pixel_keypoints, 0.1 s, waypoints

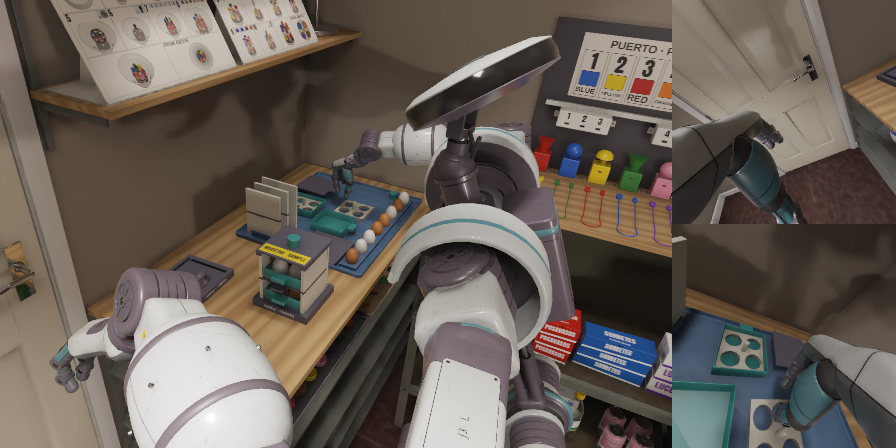R 24 -125 1867, -5 85 53, -58 -46 67, 14, tips 21 34 153, 23 83 155, 9 54 93. L -338 253 769, -6 86 51, 96 20 -22, 119, tips 22 14 152, 30 -130 154, 6 -130 154. Base. Camera 931, 5 -86 -51

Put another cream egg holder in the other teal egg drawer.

R519408502519454504515450500t500500500m500500500 L267655502321760501244724502 B500500500
